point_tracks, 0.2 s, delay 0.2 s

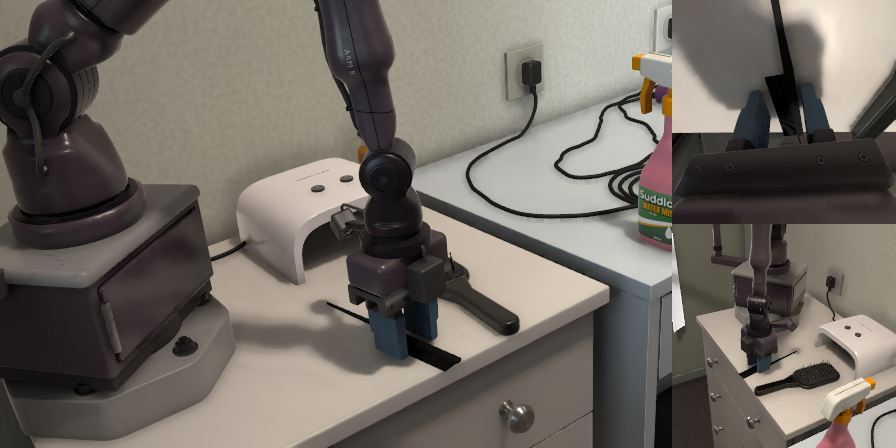R 72 113 817, 13 91 40, 74 -36 57, 34. Camera 1216, -13 -91 -40
0: (393.5, 227.0, 0.769)
1: (386.5, 344.0, 0.801)
2: (422.6, 321.0, 0.833)

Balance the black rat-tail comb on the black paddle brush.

0: (393.7, 229.9, 0.771)
1: (388.0, 345.9, 0.804)
2: (421.7, 324.0, 0.834)
